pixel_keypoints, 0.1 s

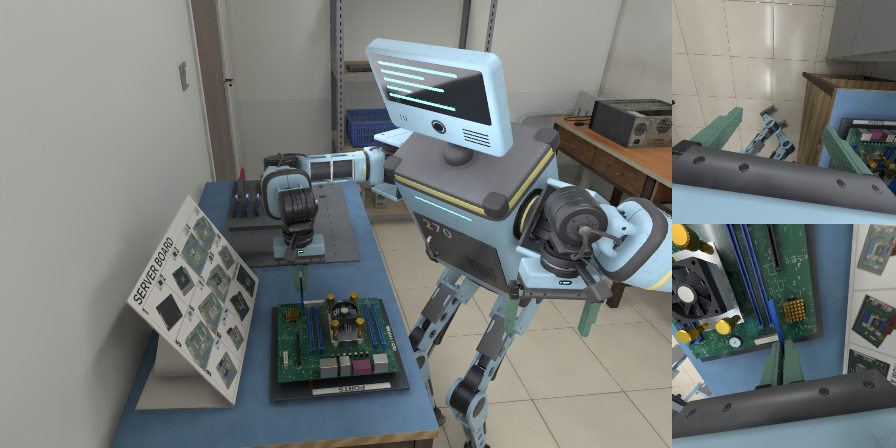R -81 142 1095, 1 88 48, -99 6 -9, 5. L 351 170 780, 2 88 48, -100 -2 8, 110. Base. Camera 751, -1 -88 -48

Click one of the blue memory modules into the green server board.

R467543458473609460465610460 L723561500668648500748653500
